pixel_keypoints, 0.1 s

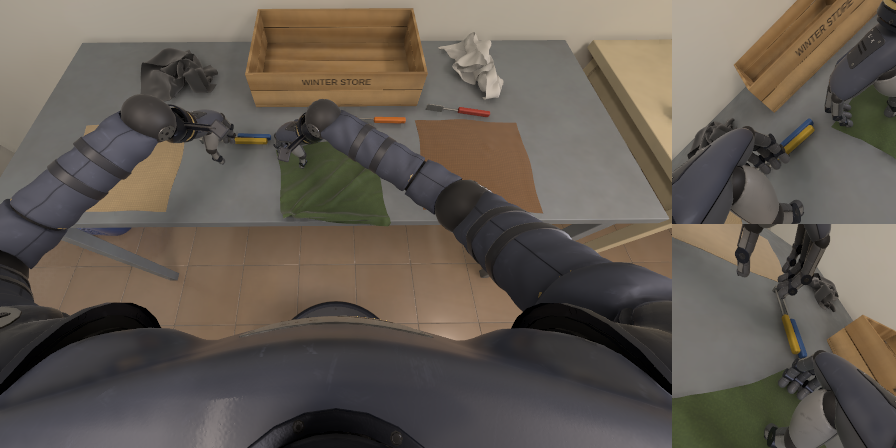R -117 -179 719, -1 40 92, -78 -58 24, 47, tips 15 16 124, 21 78 126, 4 78 125, -12 76 122, -27 78 109. L -271 -183 645, 0 40 91, -15 90 -40, 47, tips 15 -16 124, 21 -78 125, 4 -78 125, -12 -78 122, -28 -81 110. Base. Head 0 66. Camera 598, 0 -41 -91

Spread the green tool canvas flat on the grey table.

R450356507464411508451396504t501508499i500495499m500496499r500498500l500497500 L367329502385406499394370504t500500500i500500500m500500500r500500500l500501500 B500500500
